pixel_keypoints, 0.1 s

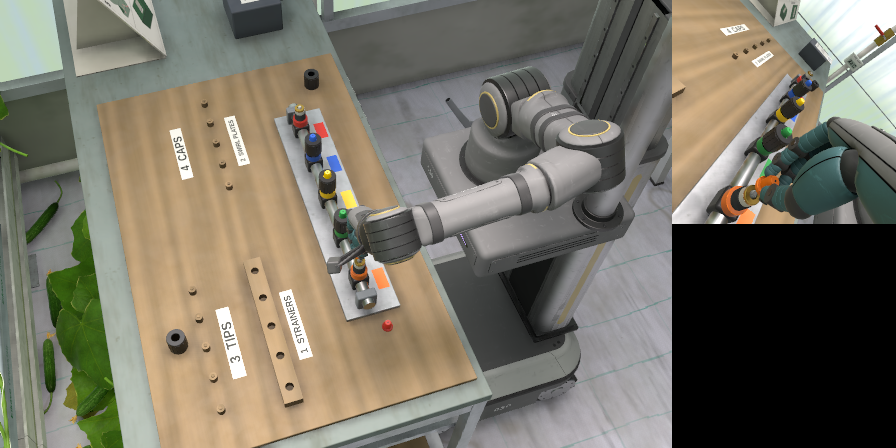R 38 38 1192, 0 57 82, -22 -80 55, 4, tips 13 29 105, 20 48 106, 6 43 105. Base. Camera 1135, 0 -57 -82

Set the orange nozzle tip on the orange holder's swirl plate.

R525468500524542501521528499t501510497i498493497m500496499 B500500500
